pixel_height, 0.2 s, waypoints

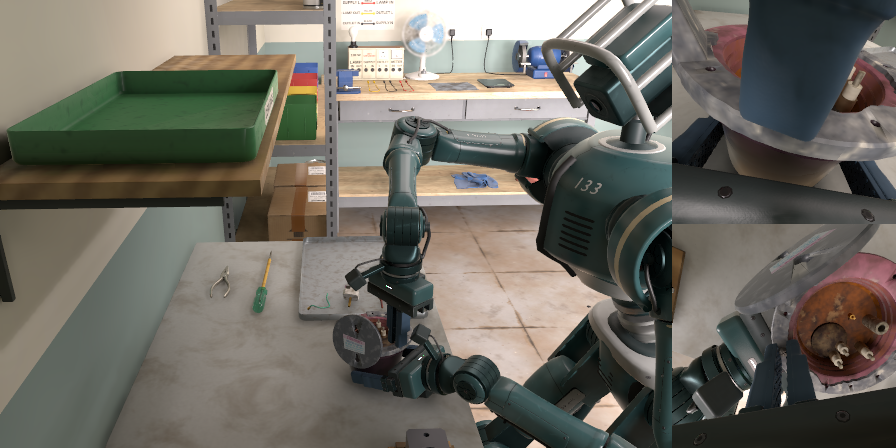R 102 593 891, 0 100 0, -62 0 78, 7. L 69 678 935, -74 29 61, 64 -1 77, 97. Base. Camera 703, 0 39 92, 100 1 0

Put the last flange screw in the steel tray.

R398329125500500500493 L375363022500500500490
